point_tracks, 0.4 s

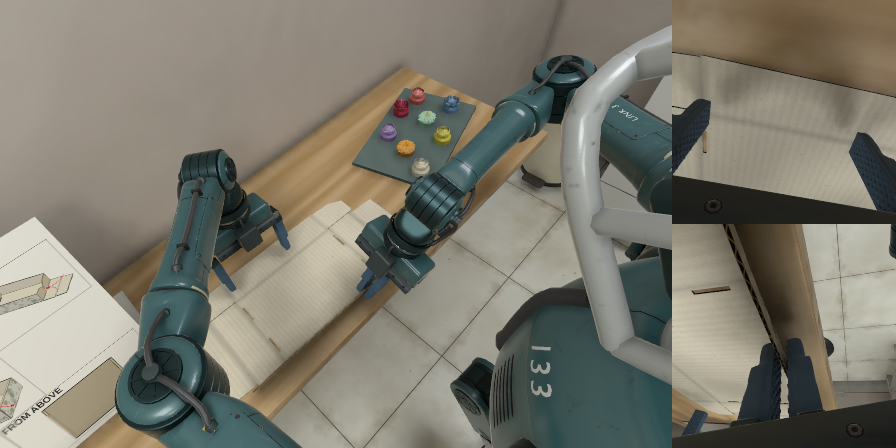R 53 106 693, -37 65 67, 66 69 -31, 7. L -139 68 742, 20 67 71, 74 -58 34, 110. Base. Camera 1477, -9 -59 -80
0: (401.1, 242.1, 0.613)
1: (361.2, 280.9, 0.697)
2: (372.4, 293.0, 0.689)
10: (231.2, 214.9, 0.657)
11: (285.2, 239.8, 0.764)
12: (226.1, 284.4, 0.720)
base: (0.000, 0.000, 0.000)

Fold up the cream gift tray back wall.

0: (400.9, 241.9, 0.613)
1: (362.7, 282.4, 0.696)
2: (371.0, 291.4, 0.690)
10: (235.9, 224.9, 0.678)
11: (287.8, 247.8, 0.785)
12: (230.6, 291.5, 0.741)
